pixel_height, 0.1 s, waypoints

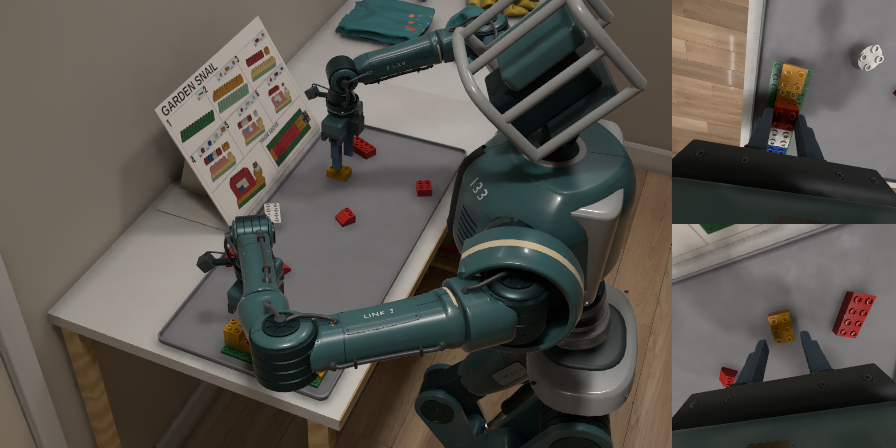R 9 1131 1538, 1 100 0, 45 0 89, 46. L -139 1114 1025, -1 100 -1, 43 1 91, 30. Base. Camera 1188, 0 65 76, 100 1 0

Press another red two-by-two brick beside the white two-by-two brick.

R342157056500500500500 L258329062500498500488 B500500500
